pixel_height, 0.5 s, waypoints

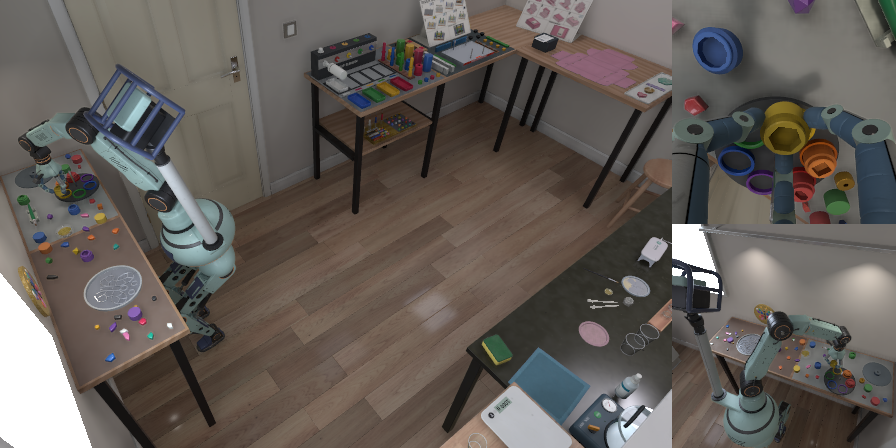R -1185 1333 1506, 0 100 -1, -84 0 55, 39, tips 0 -27 146, 25 14 146, -24 14 146. Base. Camera 1411, 1 71 70, 100 -1 0

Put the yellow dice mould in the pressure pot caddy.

R061187055501497500486t500505498i494497498m506496498 B500500500
